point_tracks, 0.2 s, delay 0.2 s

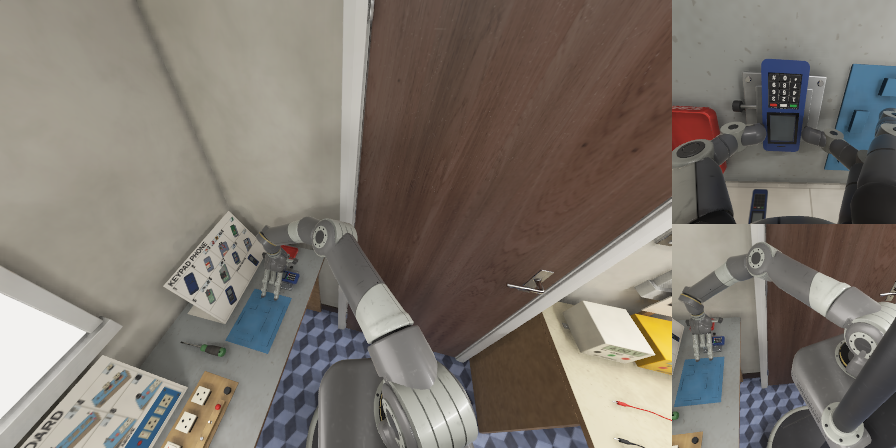R -268 250 1104, 0 70 71, -25 69 -68, 43, tips 0 -34 158, 30 122 160, 0 32 160, -30 125 157. Base. Camera 999, 0 -70 -71
0: (276.0, 259.3, 1.019)
1: (283.2, 268.4, 1.126)
2: (277.9, 279.1, 1.083)
3: (0.000, -0.034, 0.158)
4: (0.030, 0.122, 0.160)
5: (0.000, 0.032, 0.160)
6: (-0.030, 0.125, 0.157)
base: (0.000, 0.000, 0.000)

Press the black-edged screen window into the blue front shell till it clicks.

0: (275.8, 258.8, 1.017)
1: (283.2, 267.8, 1.124)
2: (277.7, 278.9, 1.080)
3: (0.000, -0.035, 0.158)
4: (0.030, 0.125, 0.157)
5: (0.000, 0.034, 0.160)
